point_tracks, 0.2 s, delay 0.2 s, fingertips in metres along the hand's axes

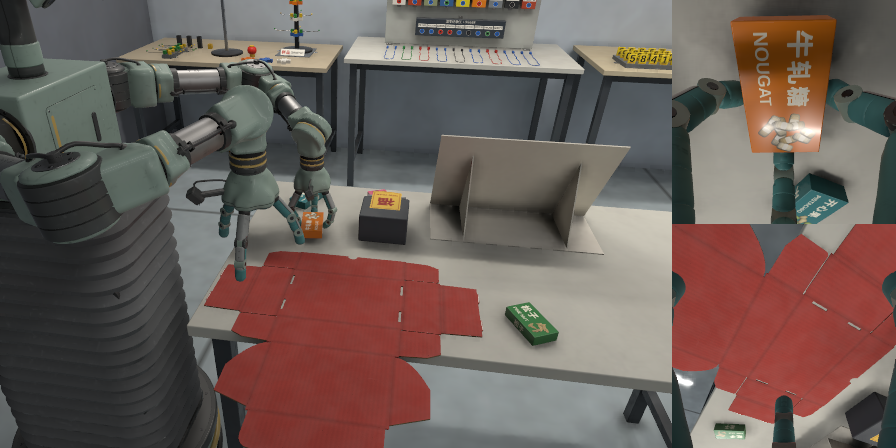R -143 39 900, -1 86 50, 15 -50 86, 142, tips 0 -82 147, 71 41 147, -71 41 147. L -60 -12 1331, -1 86 50, -89 23 -41, 58, tips 0 38 146, 32 -19 146, -30 -18 146. Base. Camera 1469, 1 -86 -50
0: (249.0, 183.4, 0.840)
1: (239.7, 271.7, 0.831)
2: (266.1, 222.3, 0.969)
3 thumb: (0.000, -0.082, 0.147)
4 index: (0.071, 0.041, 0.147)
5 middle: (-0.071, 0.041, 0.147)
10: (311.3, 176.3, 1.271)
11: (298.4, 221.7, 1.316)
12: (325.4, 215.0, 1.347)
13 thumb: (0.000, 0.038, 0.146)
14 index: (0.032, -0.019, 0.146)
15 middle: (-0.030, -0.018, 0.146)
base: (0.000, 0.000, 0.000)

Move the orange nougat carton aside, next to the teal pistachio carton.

0: (248.8, 183.3, 0.839)
1: (239.4, 271.6, 0.830)
2: (265.8, 222.2, 0.969)
10: (323.6, 156.6, 1.299)
11: (313.1, 201.1, 1.347)
12: (334.3, 196.1, 1.372)
13 thumb: (0.000, 0.030, 0.144)
14 index: (0.021, -0.012, 0.143)
15 middle: (-0.022, -0.013, 0.143)
